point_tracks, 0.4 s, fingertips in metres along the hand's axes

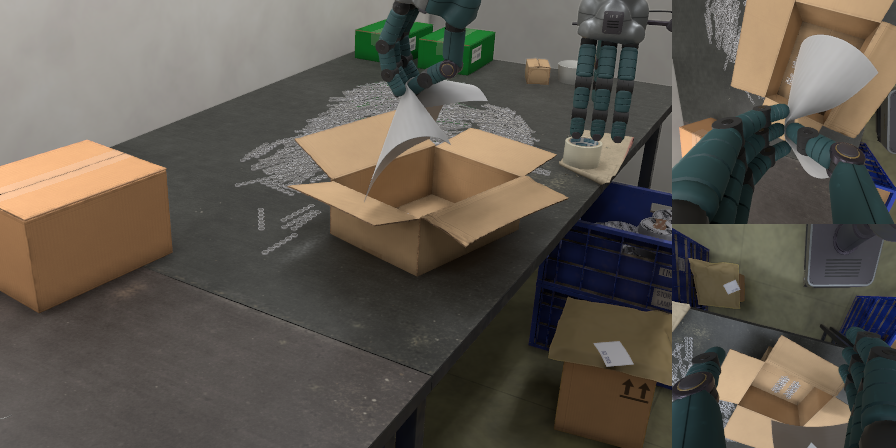R 517 -227 1668, -1 90 43, -28 41 -87, 202, tips 0 -119 232, 37 116 235, 0 116 235, -37 116 235. L 138 -278 1614, -26 74 62, 84 49 -23, 0, tips 0 18 231, 37 -3 232, 0 -10 236, -37 1 232. Camera 816, 1 -90 -43
0: (607.0, 46.8, 1.617)
1: (598.6, 92.1, 1.765)
2: (597.3, 124.7, 1.572)
3 thumb: (0.000, -0.119, 0.232)
4 index: (0.037, 0.116, 0.235)
5 middle: (0.000, 0.116, 0.235)
6 ring: (-0.037, 0.116, 0.235)
10: (428.3, 20.8, 1.539)
11: (412.3, 79.2, 1.612)
12: (403.2, 74.4, 1.616)
13 thumb: (0.000, 0.018, 0.231)
14 index: (0.037, -0.003, 0.232)
15 middle: (0.000, -0.010, 0.236)
16 ring: (-0.037, 0.001, 0.232)

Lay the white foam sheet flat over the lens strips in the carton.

10: (440.5, 16.7, 1.626)
11: (421.4, 70.0, 1.703)
12: (413.1, 64.9, 1.707)
13 thumb: (0.000, 0.008, 0.227)
15 middle: (0.000, 0.000, 0.232)
